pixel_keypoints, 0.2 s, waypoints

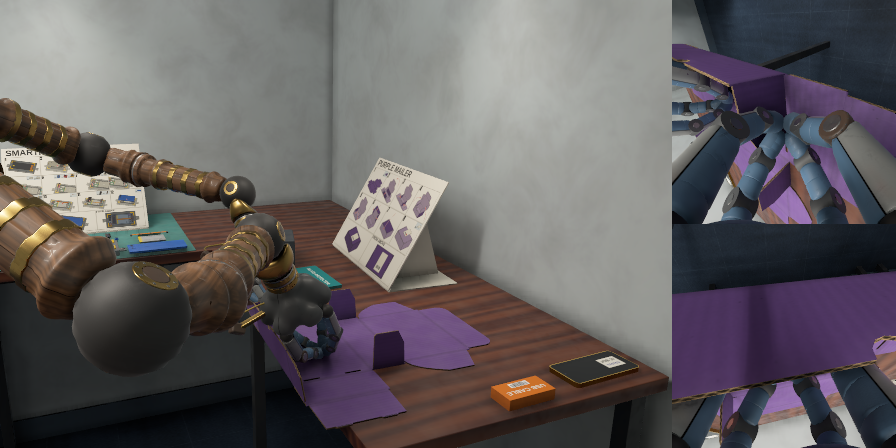R -31 236 1152, 33 76 57, 33 -65 68, 0, tips 0 -7 173, 9 2 175, 0 11 177, -10 2 176. L -129 172 1295, 34 86 -39, -81 48 35, 4, tips 0 12 179, 13 0 180, 0 -11 178, -14 0 180. Base. Camera 538, 1 -97 -25

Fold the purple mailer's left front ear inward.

R461627504482697504486686504t500517489i467498475m500465473r531498474 L443551478442632469450629471t500500500i499500499m501499501r502500499 B500500500
